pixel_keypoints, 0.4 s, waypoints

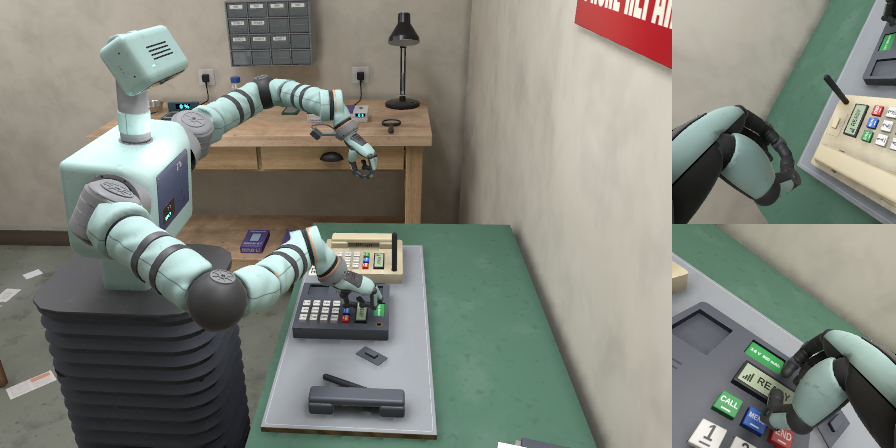R 56 181 1246, 8 79 61, 98 4 -17, 8, tips 15 23 91, 15 52 91, 6 37 62. L 70 -115 1492, 3 90 43, -86 -19 47, 0, tips 15 -34 90, 17 -43 92, 6 -37 57. Base. Camera 756, -3 -90 -43

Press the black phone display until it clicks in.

R522566504521627503530628504t500505500i501491500m500500500 L526363500t500499499i500502498m500500500 B500500500
